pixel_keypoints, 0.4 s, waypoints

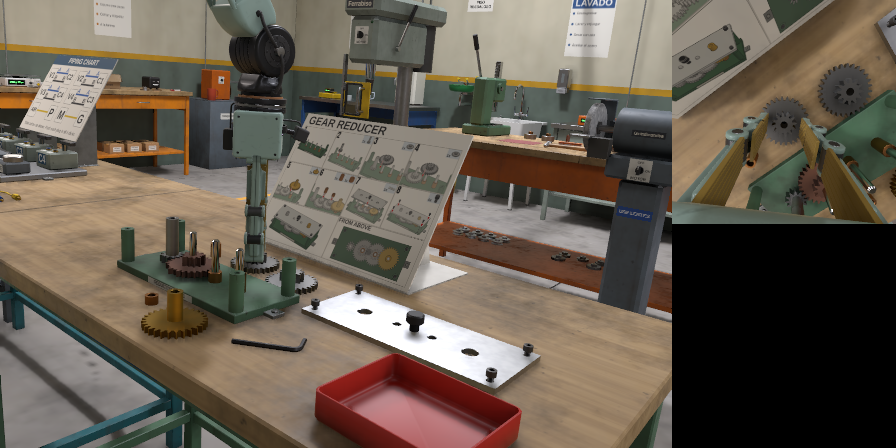R -147 35 1106, -7 97 24, 6 25 -97, 54. Base. Camera 356, 7 -97 -24

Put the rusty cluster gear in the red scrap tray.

R420357476 B500500500
